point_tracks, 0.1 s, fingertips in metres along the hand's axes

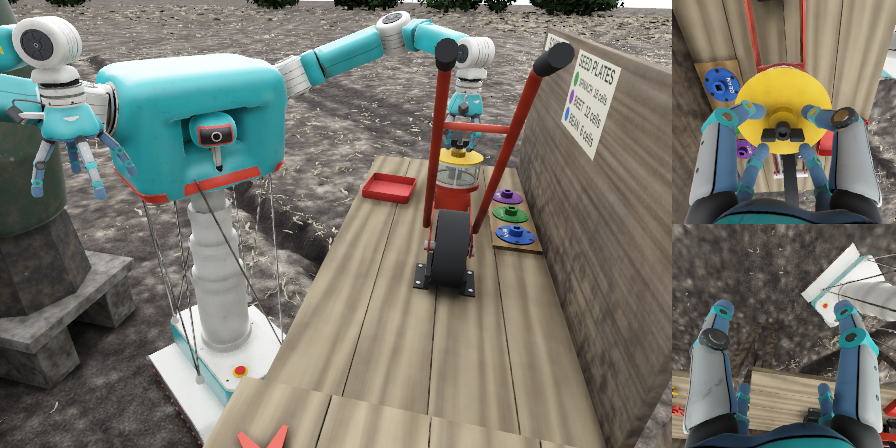R -420 -75 728, -1 88 47, 75 -30 59, 126, tips 0 -73 123, 72 0 123, 0 72 123, -72 0 123. L 312 -204 1092, -2 88 47, -90 19 -40, 55, tips 0 34 123, 35 0 123, 0 -34 123, -34 0 123. Base. Camera 1302, 1 -88 -47
0: (66.1, 106.5, 0.672)
1: (36.0, 189.5, 0.685)
2: (130.7, 168.4, 0.771)
3 thumb: (0.000, -0.073, 0.123)
4 index: (0.072, 0.000, 0.123)
5 middle: (0.000, 0.072, 0.123)
6 ring: (-0.072, 0.000, 0.123)
10: (466.2, 93.8, 1.035)
11: (446.7, 144.1, 1.077)
12: (470.0, 140.7, 1.106)
13 thumb: (0.000, 0.034, 0.123)
14 index: (0.035, 0.000, 0.123)
15 middle: (0.000, -0.034, 0.123)
16 ring: (-0.034, 0.000, 0.123)
base: (0.000, 0.000, 0.000)

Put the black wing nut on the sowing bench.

0: (66.1, 106.5, 0.672)
1: (36.1, 189.5, 0.685)
2: (130.7, 168.4, 0.771)
10: (466.2, 93.9, 1.035)
11: (448.3, 144.0, 1.079)
12: (468.6, 140.9, 1.105)
13 thumb: (0.000, 0.029, 0.123)
14 index: (0.030, 0.000, 0.123)
15 middle: (0.000, -0.028, 0.123)
16 ring: (-0.028, 0.000, 0.123)
